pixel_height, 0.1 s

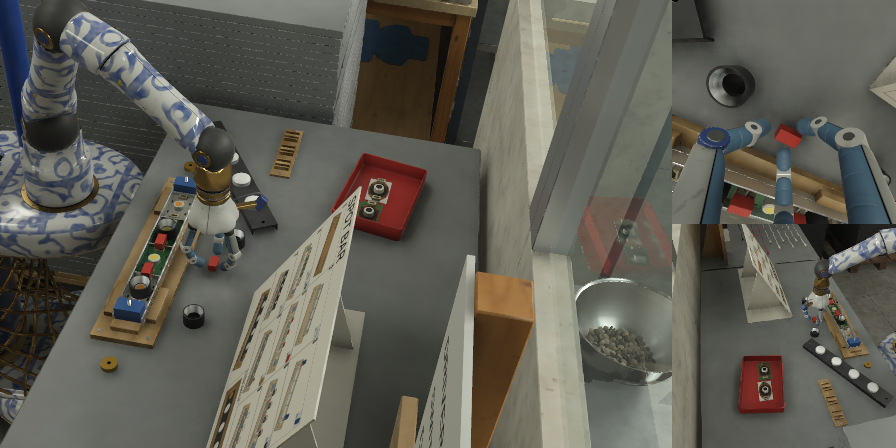R -127 1088 1136, 1 100 0, -14 0 -99, 35, tips 0 -25 146, 22 12 146, -22 13 146. Base. Camera 1110, 6 65 76, 100 -10 0

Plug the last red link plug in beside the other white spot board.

R213257023500500500494t500505500i495498500m504498500 B500500500
